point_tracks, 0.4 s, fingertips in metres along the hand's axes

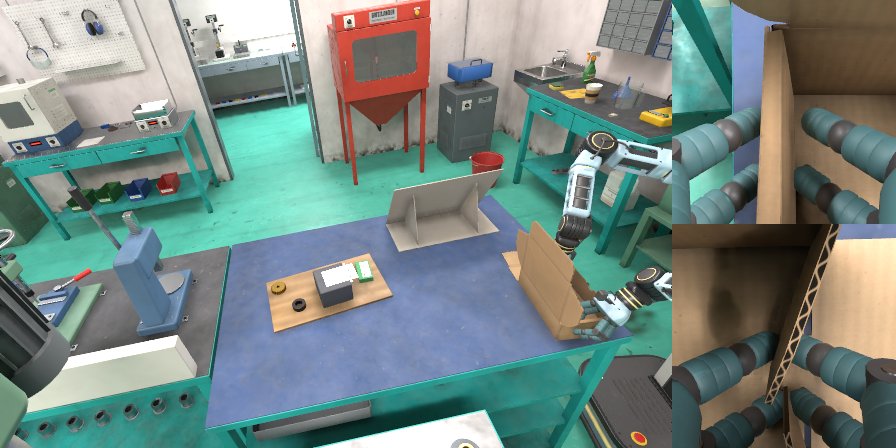R 694 186 1163, -5 80 59, -4 -59 80, 0, tips 19 -9 128, 19 5 127, -19 10 128, -19 -4 127. L 683 297 987, -62 65 43, -4 -58 81, 17, tips 19 17 128, 19 -16 128, -19 -16 128, -19 12 127. Base. Camera 936, -13 -80 -58
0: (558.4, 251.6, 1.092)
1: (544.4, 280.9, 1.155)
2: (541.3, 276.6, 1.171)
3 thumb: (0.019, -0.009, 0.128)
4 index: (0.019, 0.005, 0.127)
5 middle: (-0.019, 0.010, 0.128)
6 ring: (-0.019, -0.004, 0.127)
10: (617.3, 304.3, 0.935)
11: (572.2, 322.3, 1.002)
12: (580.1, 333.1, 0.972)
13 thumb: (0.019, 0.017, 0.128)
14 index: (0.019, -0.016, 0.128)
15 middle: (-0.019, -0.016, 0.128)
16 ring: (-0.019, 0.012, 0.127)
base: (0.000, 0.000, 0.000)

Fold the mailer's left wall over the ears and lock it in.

0: (557.2, 254.3, 1.101)
1: (543.6, 283.4, 1.164)
2: (540.5, 279.1, 1.180)
3 thumb: (0.018, 0.001, 0.124)
4 index: (0.019, -0.008, 0.121)
5 middle: (-0.019, -0.007, 0.121)
6 ring: (-0.019, 0.007, 0.121)
10: (619.1, 307.8, 0.938)
11: (574.0, 326.4, 0.994)
12: (578.3, 332.3, 0.978)
13 thumb: (0.019, 0.012, 0.126)
14 index: (0.019, -0.002, 0.122)
15 middle: (-0.019, -0.002, 0.123)
16 ring: (-0.019, 0.002, 0.123)
